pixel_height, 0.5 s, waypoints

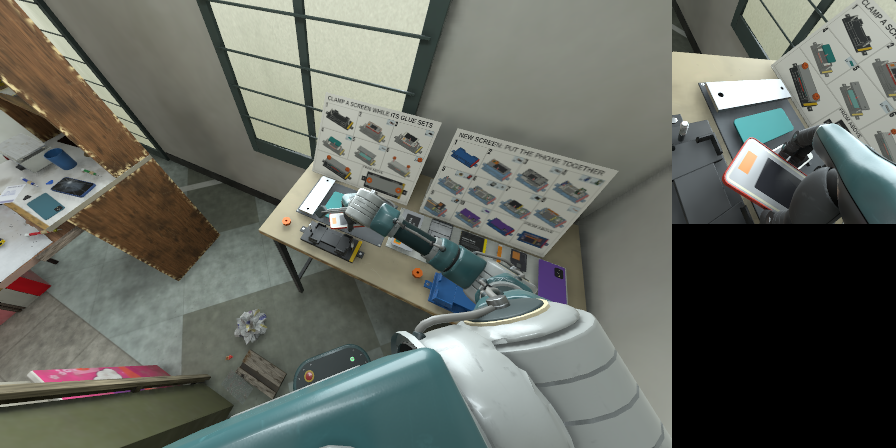R 40 615 412, 0 100 -1, -10 1 99, 53, tips 15 11 124, 24 79 125, 6 79 125, -10 42 56, -22 42 51. Base. Head -18 57. Camera 691, 0 84 54, 100 0 0

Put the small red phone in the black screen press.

R334223072501549499486t501519498i500491499m500491498r500500500l500500500 B500500500
